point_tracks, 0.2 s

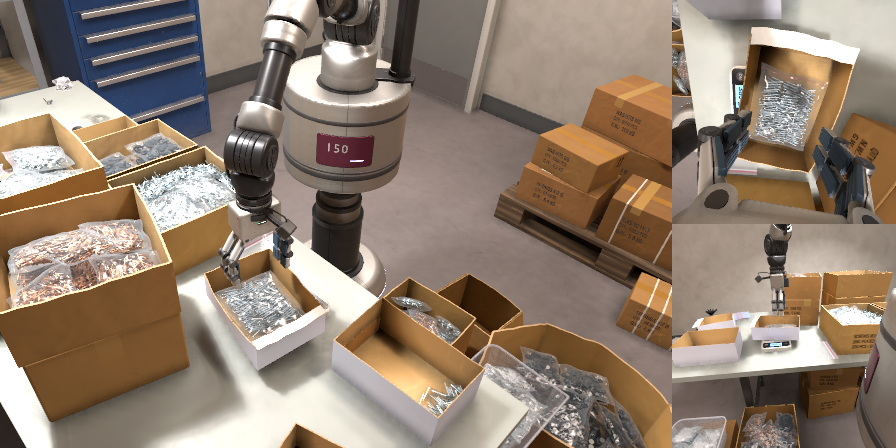R -153 84 1048, -5 78 62, -81 33 -49, 95. Camera 1623, 5 -79 -62
0: (254.1, 217.6, 0.974)
1: (281.9, 255.4, 1.076)
2: (230.2, 277.2, 1.020)

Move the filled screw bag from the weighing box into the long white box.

0: (254.7, 220.0, 0.978)
1: (282.3, 257.4, 1.081)
2: (230.8, 279.2, 1.025)
